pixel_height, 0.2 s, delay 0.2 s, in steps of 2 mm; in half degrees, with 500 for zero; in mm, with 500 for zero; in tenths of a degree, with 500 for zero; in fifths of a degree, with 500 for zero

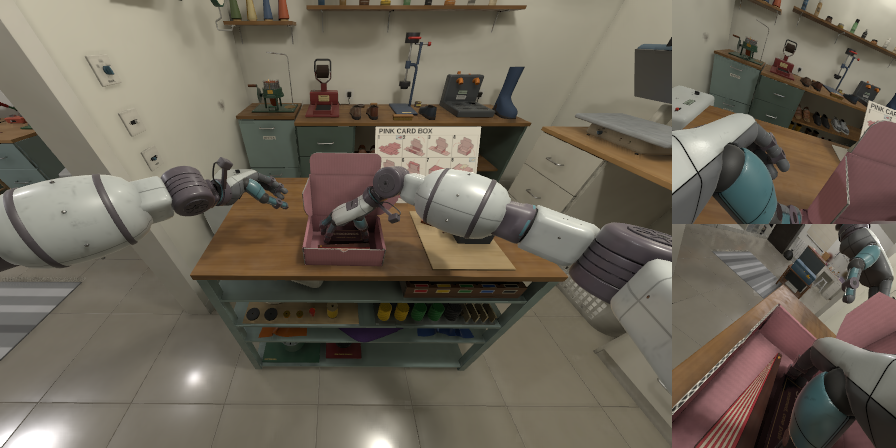R 33 519 549, -1 99 17, -100 -1 2, 110, tips 22 -9 153, 30 123 156, 6 122 155. L -166 379 574, 76 62 19, 25 0 -97, 48, tips 21 -24 153, 30 -92 154, 6 -92 154. Base. Head 0 40. Camera 1362, 0 64 77, 100 0 0

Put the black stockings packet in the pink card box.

R345237419500501500502t500499501i500501500m500502500 L280197492500500500501t500500500i500500500m500500500
